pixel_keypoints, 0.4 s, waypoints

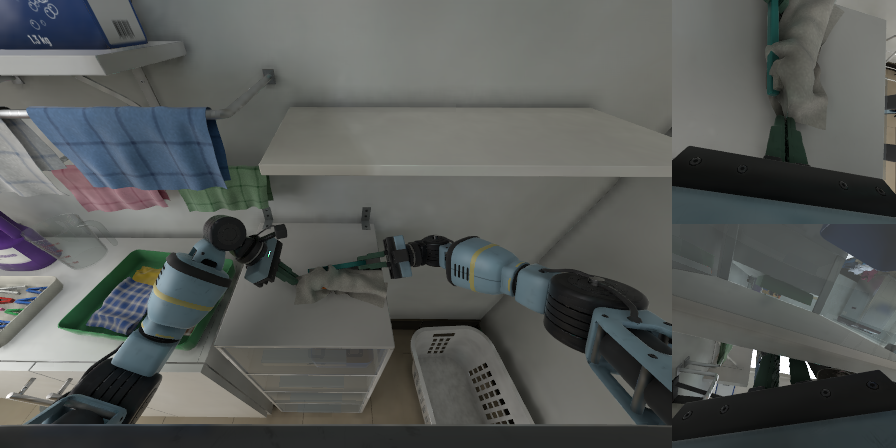R 72 106 610, -99 15 -6, 16 96 -23, 13. L -111 142 579, 57 60 56, 0 68 -73, 2. Base. Head 0 43. Camera 1397, 0 -73 -68

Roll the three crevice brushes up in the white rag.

R569545499526549496526560507 L421546496456585502457578492 B500500500 E499500
